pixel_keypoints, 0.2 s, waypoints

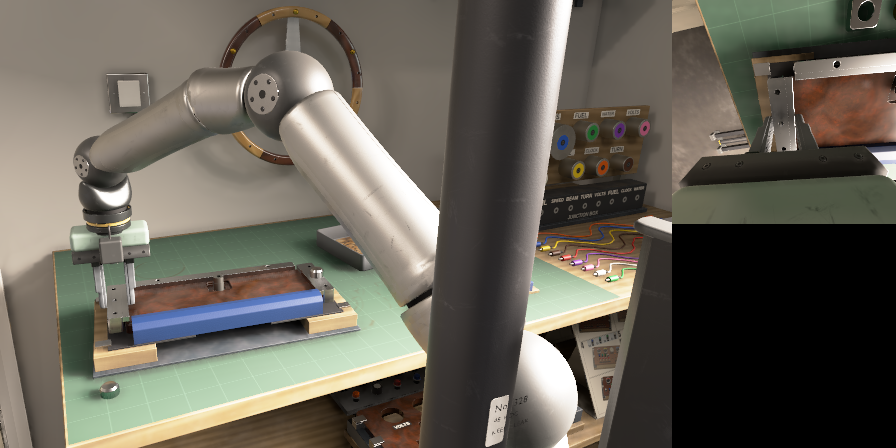R -353 118 907, -3 94 33, 93 -9 36, 30. Base. Camera 1333, 2 -95 -32

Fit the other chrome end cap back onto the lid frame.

R274507502275613507289611496 B500500500
